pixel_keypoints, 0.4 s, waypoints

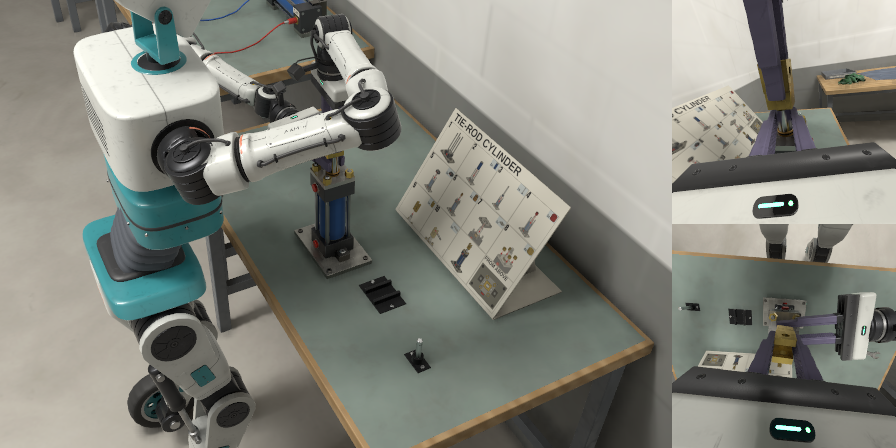R -8 -177 1695, 0 76 65, -38 -60 70, 32. L -6 -137 1729, 60 59 -54, -80 39 -46, 24. Base. Camera 1278, 1 -76 -65

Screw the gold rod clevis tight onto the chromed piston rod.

R496304500493380507498373493 L465363500493408503500403497
